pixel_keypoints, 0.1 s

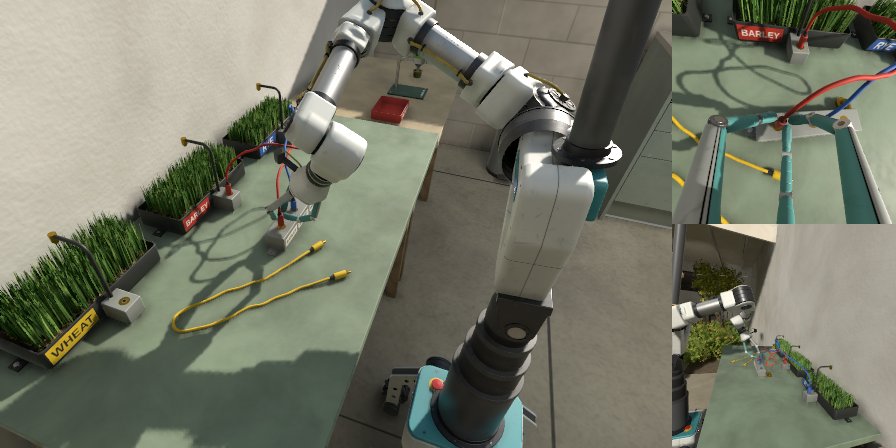R -125 -23 939, -46 35 82, 77 -31 56, 15, tips 0 -18 198, 9 9 197, -7 9 197. Base. Camera 666, 2 -76 -65

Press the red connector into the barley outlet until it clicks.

R454430498436483493453478494t500500501i506500502m492501502 B500500500
